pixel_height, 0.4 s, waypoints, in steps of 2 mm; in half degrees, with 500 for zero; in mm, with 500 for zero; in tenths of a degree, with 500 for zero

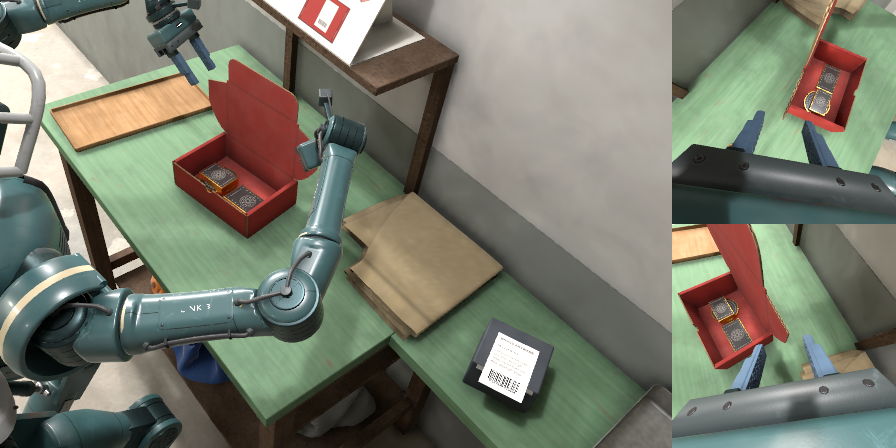R 52 784 922, -14 75 65, 88 -21 43, 53. L -212 780 1162, 55 81 -21, -45 7 -89, 53. Base. Camera 1780, 8 72 68, 99 -11 0

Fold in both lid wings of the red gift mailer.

R316155492501500500495 L204077493501499499495 B500500500
